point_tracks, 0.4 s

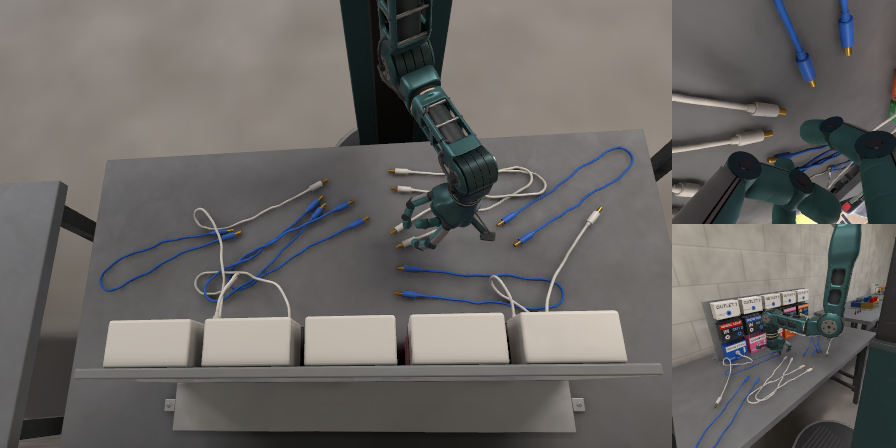R 171 17 1012, -50 48 72, -79 8 -60, 35, tips 0 29 106, 21 12 152, -20 12 152. Base. Camera 1799, -11 -32 -94
0: (454.8, 201.6, 0.926)
1: (425.0, 229.7, 1.029)
2: (407.0, 232.0, 0.996)
3: (0.000, 0.029, 0.106)
4: (0.021, 0.012, 0.152)
5: (-0.020, 0.012, 0.152)
base: (0.000, 0.000, 0.000)

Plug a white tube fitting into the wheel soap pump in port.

0: (451.4, 208.7, 0.970)
1: (423.1, 235.8, 1.072)
2: (406.1, 238.7, 1.038)
4: (0.021, 0.012, 0.153)
5: (-0.021, 0.012, 0.152)
